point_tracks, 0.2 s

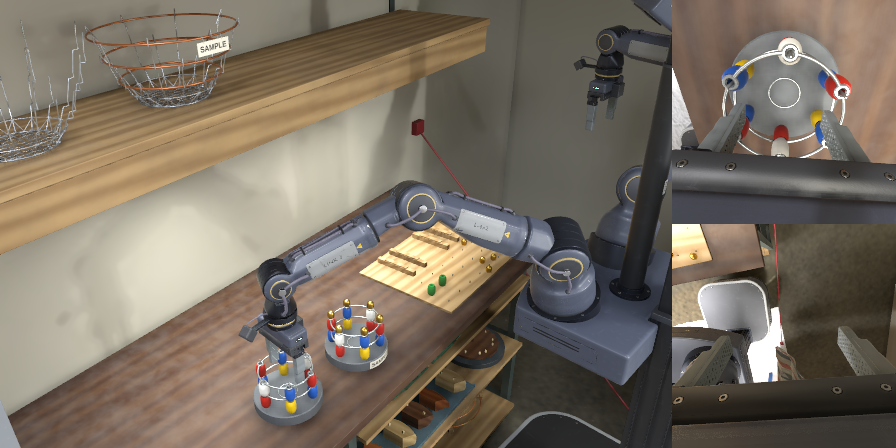R 748 -294 1731, 5 87 48, 73 -36 58, 110. L -106 305 1308, 5 87 49, -67 -33 66, 78. Base. Camera 993, -4 -87 -48
0: (606.1, 77.4, 1.673)
1: (587.9, 125.5, 1.693)
2: (609.6, 113.4, 1.769)
10: (280.3, 320.8, 1.250)
11: (271.7, 354.6, 1.340)
12: (300.0, 376.7, 1.276)
base: (0.000, 0.000, 0.000)

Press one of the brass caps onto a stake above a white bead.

0: (606.2, 77.4, 1.673)
1: (587.9, 125.5, 1.693)
2: (609.6, 113.4, 1.769)
10: (280.0, 319.0, 1.247)
11: (271.4, 353.0, 1.338)
12: (299.7, 375.1, 1.273)
